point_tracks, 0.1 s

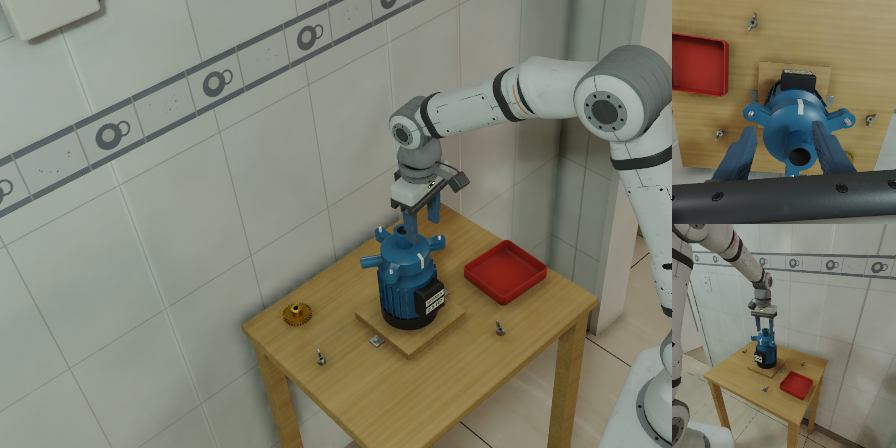R 156 4 1429, 12 74 66, -65 56 -52, 54. Base. Camera 1210, -11 -75 -65
0: (418.7, 172.5, 1.351)
1: (434.1, 213.6, 1.448)
2: (409.7, 236.7, 1.410)
base: (0.000, 0.000, 0.000)

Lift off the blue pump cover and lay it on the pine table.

0: (401.1, 168.8, 1.359)
1: (417.0, 210.3, 1.457)
2: (392.9, 233.2, 1.418)
